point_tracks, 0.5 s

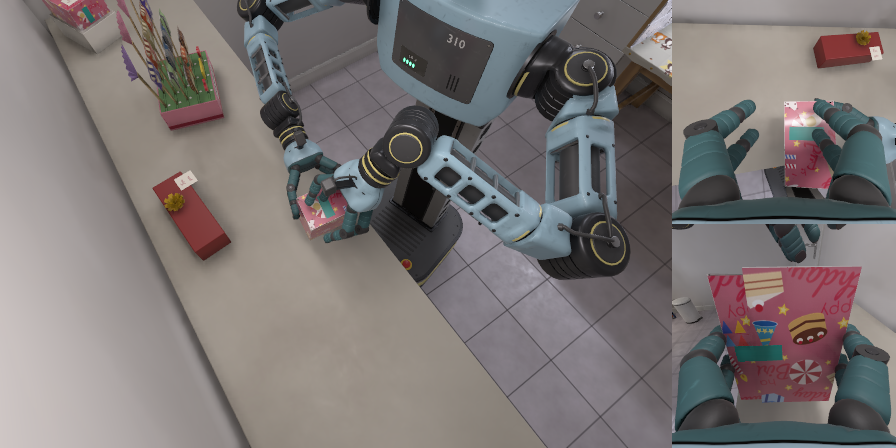R -27 -53 776, 43 89 -15, -90 41 -16, 112, tips 19 -63 131, 19 65 131, -19 65 131, -19 -64 131. L -14 -13 658, -53 48 70, -44 -86 26, 59, tips 19 38 131, 19 -37 131, -19 -38 131, -19 42 132. Base. Camera 1680, -2 -43 -90
0: (298.4, 149.5, 0.794)
1: (349.9, 185.8, 0.786)
2: (293.6, 210.8, 0.766)
3: (0.019, -0.063, 0.131)
4: (0.019, 0.065, 0.131)
5: (-0.019, 0.065, 0.131)
6: (-0.019, -0.064, 0.131)
10: (366.7, 177.5, 0.574)
11: (317.4, 196.9, 0.668)
12: (336.9, 234.7, 0.648)
13: (0.019, 0.038, 0.131)
14: (0.019, -0.037, 0.131)
15: (-0.019, -0.038, 0.131)
16: (-0.019, 0.042, 0.132)
base: (0.000, 0.000, 0.000)

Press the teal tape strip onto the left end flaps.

0: (298.6, 149.5, 0.794)
1: (347.1, 187.1, 0.785)
2: (297.1, 209.4, 0.767)
3: (0.019, -0.039, 0.135)
4: (0.019, 0.035, 0.136)
5: (-0.019, 0.030, 0.136)
6: (-0.019, -0.038, 0.136)
10: (373.4, 195.0, 0.582)
11: (323.8, 211.9, 0.675)
12: (343.4, 249.9, 0.655)
14: (0.019, -0.038, 0.131)
16: (-0.019, 0.039, 0.131)
